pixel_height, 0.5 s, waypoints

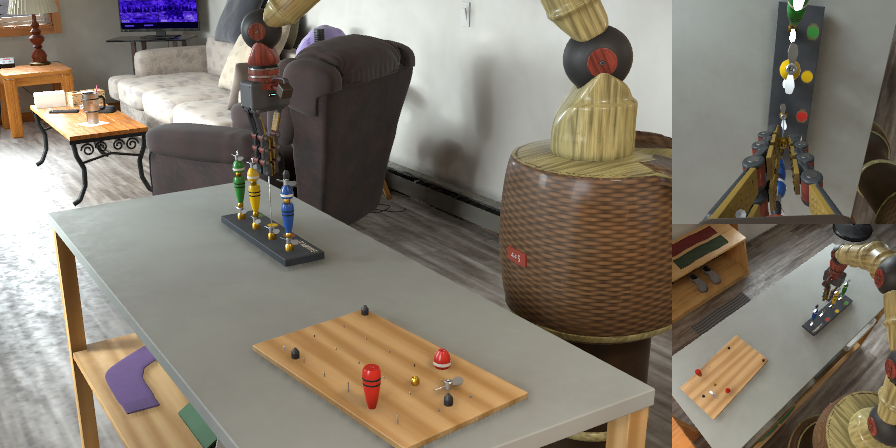R -153 445 1761, 0 100 0, 80 0 60, 10. Base. Camera 628, -1 31 95, 100 3 0

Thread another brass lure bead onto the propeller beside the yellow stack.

R270200104500500500490
